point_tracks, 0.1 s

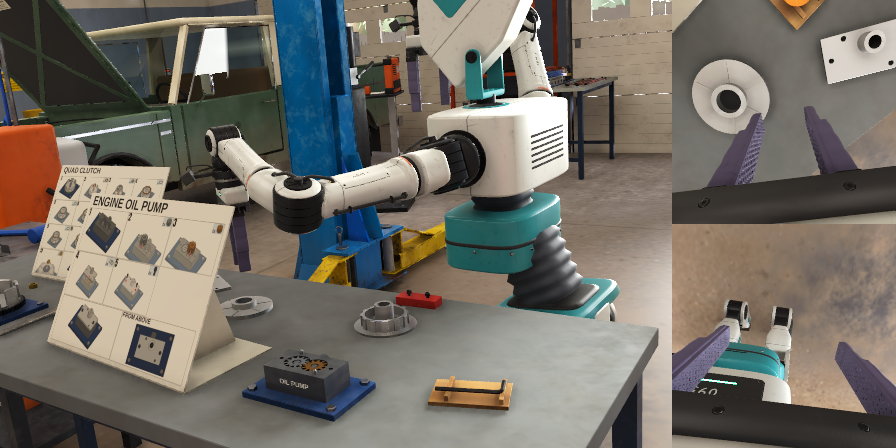R 237 -299 1768, 10 97 24, 62 -24 75, 128. L -199 80 1510, 11 97 24, -31 -19 93, 50. Base. Camera 493, -10 -97 -24
0: (427.5, 52.6, 1.740)
1: (414.7, 105.8, 1.713)
2: (445.6, 98.7, 1.823)
10: (232.8, 206.0, 1.482)
11: (238.2, 257.1, 1.543)
12: (244.3, 265.1, 1.478)
base: (0.000, 0.000, 0.000)

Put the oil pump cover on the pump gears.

0: (427.6, 52.6, 1.740)
1: (414.8, 105.8, 1.713)
2: (445.7, 98.8, 1.823)
10: (214.9, 203.8, 1.523)
11: (220.0, 253.8, 1.583)
12: (225.4, 261.4, 1.519)
